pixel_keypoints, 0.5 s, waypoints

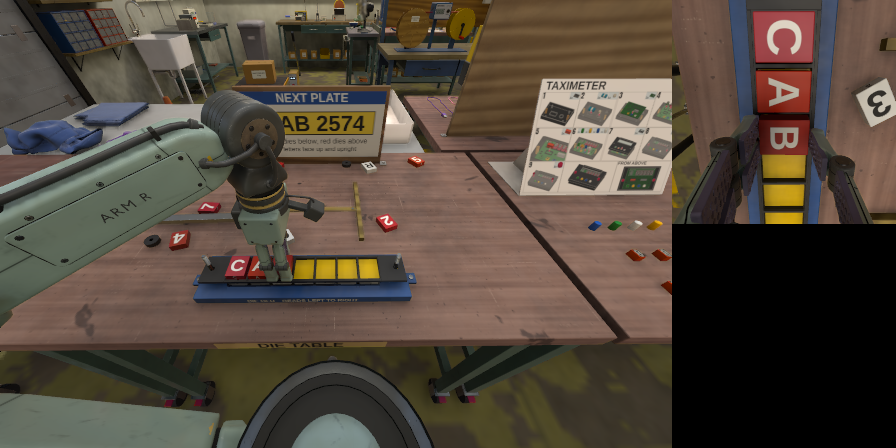R -103 68 432, 0 71 71, -1 -71 71, 45. Base. Head 0 45. Camera 421, 0 -71 -71

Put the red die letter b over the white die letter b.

R431484506442580495448531513 B500500500
